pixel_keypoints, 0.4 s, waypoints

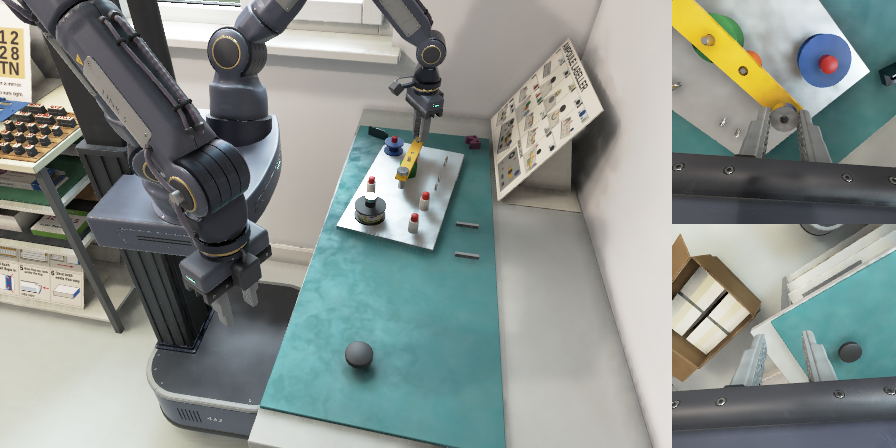R -139 117 664, 1 75 66, 62 -52 59, 35. L 220 -237 1229, 0 75 66, -34 -62 71, 26. Base. Camera 714, 0 -75 -66

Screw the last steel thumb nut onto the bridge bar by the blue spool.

R389531500388640500416604500 L588304503580365496583371511 B500500500
